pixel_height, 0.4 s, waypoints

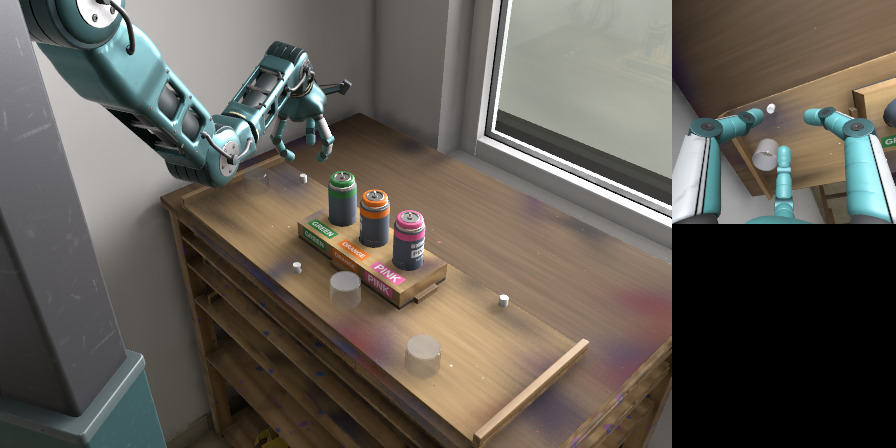R -74 663 1164, 5 99 10, -16 11 -98, 54, tips 0 -36 152, 31 18 152, -31 18 152. Base. Camera 769, -1 59 81, 100 2 0

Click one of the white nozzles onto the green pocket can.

R301158065489500505501t500502500i499500500m500500500 B500500500
